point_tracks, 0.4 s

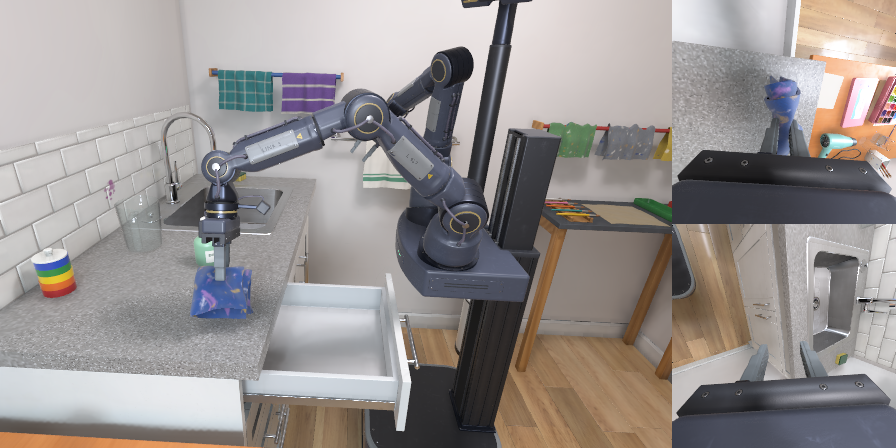R 86 -262 1415, -60 73 33, -80 -57 -20, 45. L -243 105 805, -3 99 12, -2 12 -99, 13. Base. Camera 1451, 3 -92 -39
0: (378.5, 127.3, 1.375)
1: (364.8, 158.4, 1.421)
2: (351.2, 147.9, 1.408)
10: (221.1, 216.5, 0.791)
11: (218.6, 274.3, 0.788)
12: (223.6, 270.5, 0.822)
base: (0.000, 0.000, 0.000)

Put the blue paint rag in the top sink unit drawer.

0: (378.6, 127.3, 1.375)
1: (364.8, 158.4, 1.422)
2: (351.2, 147.9, 1.408)
10: (248.3, 215.4, 0.781)
11: (246.1, 273.8, 0.780)
12: (249.6, 270.3, 0.809)
base: (0.000, 0.000, -0.001)
